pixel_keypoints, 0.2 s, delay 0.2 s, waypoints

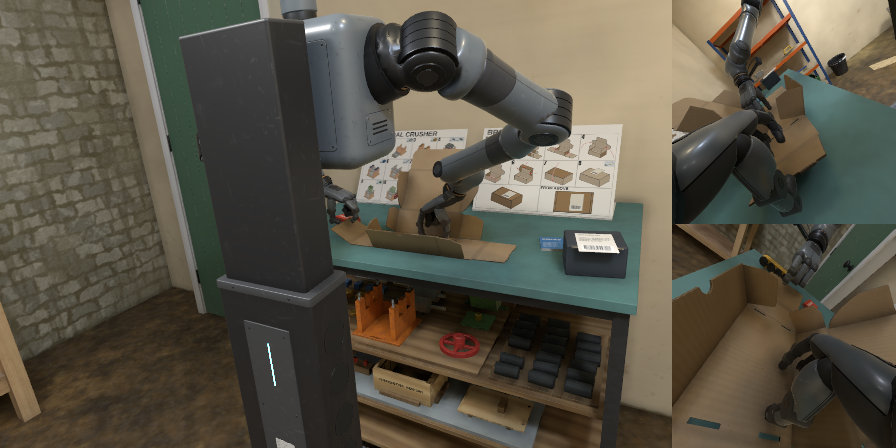R 292 32 1328, 11 94 31, -67 -16 72, 36, tips 17 10 124, 27 80 125, 6 44 67, -13 41 59. L 36 -2 1438, 28 94 18, -79 12 60, 30, tips 18 -14 108, 27 -78 108, 6 -44 75, -13 -40 67. Base. Camera 482, -10 -95 -30

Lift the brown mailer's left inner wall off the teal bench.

R597467502605526506593523497t500508500i500497500m500500500r500500500 L503438495514492484523486487t500495498i500500500m500500500r500500500 B500500500
